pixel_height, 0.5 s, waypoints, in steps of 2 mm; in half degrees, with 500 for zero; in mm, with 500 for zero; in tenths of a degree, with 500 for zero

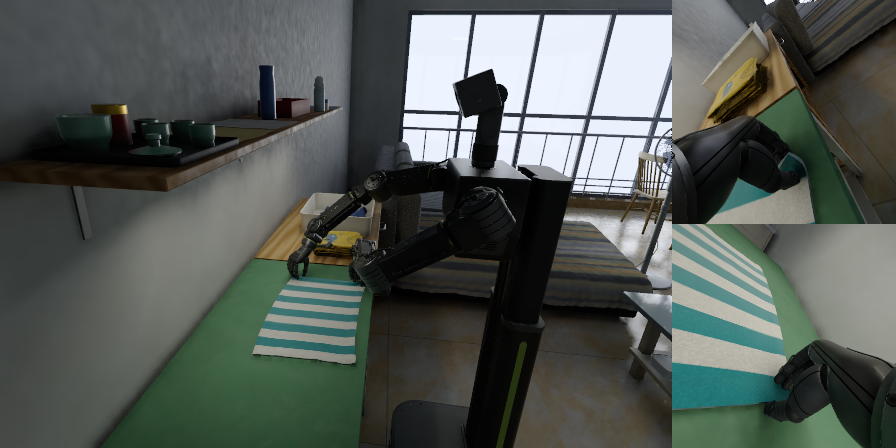R -130 705 1304, -7 99 -7, -69 -10 -71, 23, tips 12 14 105, 18 50 106, 3 50 106, -11 48 103, -23 51 92. L 113 706 1267, 0 100 -3, 11 -3 -99, 14, tips 11 -23 105, 18 -49 106, 3 -51 105, -11 -51 102, -23 -53 92. Base. Camera 1500, 1 35 94, 100 -2 0

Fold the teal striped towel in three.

R296276397499500500477t500515499i500489499m500490500r500491500l500490500 L361282396500500500486t501494499i500510499m500510500r500510500l500512500 B500500500
